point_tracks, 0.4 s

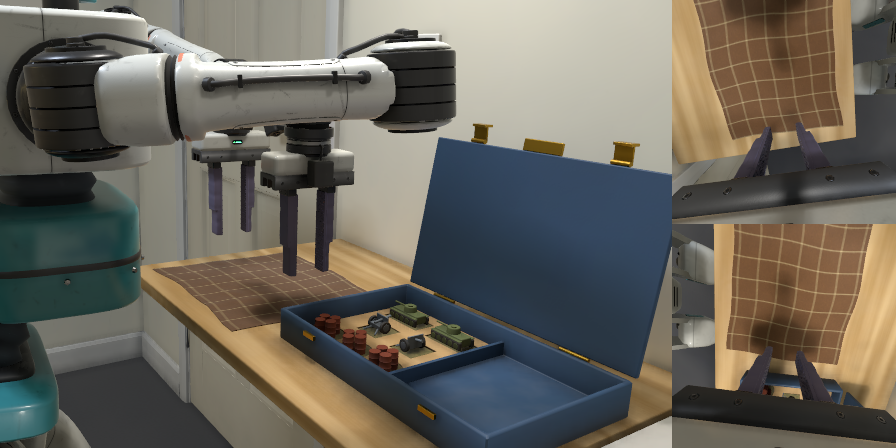R -44 59 1011, -3 97 23, 85 -9 53, 43. L -185 3 1222, -3 97 23, -84 10 -53, 44. Base. Camera 364, 3 -97 -23
0: (306.8, 182.8, 0.983)
1: (286.1, 266.0, 0.994)
2: (323.1, 260.6, 1.027)
10: (230.6, 157.7, 1.194)
11: (214.1, 226.6, 1.205)
12: (247.1, 223.0, 1.239)
base: (0.000, 0.000, 0.000)

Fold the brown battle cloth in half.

0: (306.5, 188.8, 0.985)
1: (285.7, 271.7, 0.996)
2: (322.7, 266.1, 1.029)
10: (230.6, 162.8, 1.197)
11: (214.1, 231.6, 1.207)
12: (247.1, 227.9, 1.241)
